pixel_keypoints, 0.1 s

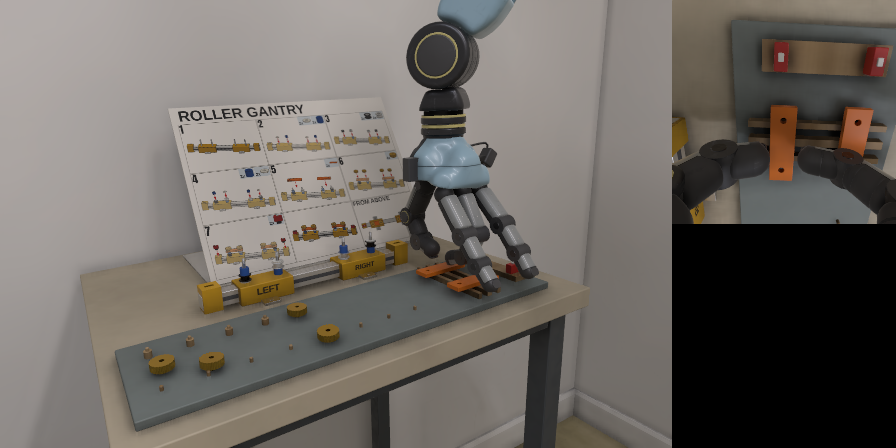R 154 50 704, 5 97 25, 50 19 -85, 21, tips 0 -23 158, 30 125 157, 0 21 160, -30 120 161. Camera 272, -5 -97 -26

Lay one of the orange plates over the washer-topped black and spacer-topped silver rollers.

R605439505595555504614566504t500501500i500500500m500500500r500503497
